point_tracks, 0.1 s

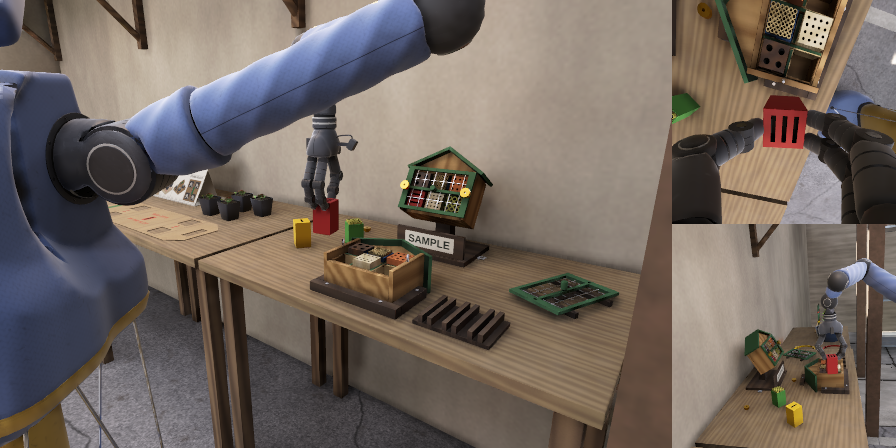R -27 -65 1139, 0 96 28, -45 25 -86, 44, tips 0 -34 176, 15 33 178, -15 33 178. Base. Camera 480, -1 -96 -28
0: (323.8, 150.9, 1.105)
1: (330.1, 195.3, 1.166)
2: (318.3, 200.4, 1.111)
3: (0.000, -0.034, 0.176)
4: (0.015, 0.033, 0.178)
5: (-0.015, 0.033, 0.178)
base: (0.000, 0.000, 0.000)

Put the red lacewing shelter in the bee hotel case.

0: (330.4, 151.7, 1.085)
1: (336.1, 197.7, 1.138)
2: (326.0, 201.5, 1.097)
3: (0.000, -0.019, 0.172)
4: (0.015, 0.019, 0.175)
5: (-0.015, 0.020, 0.175)
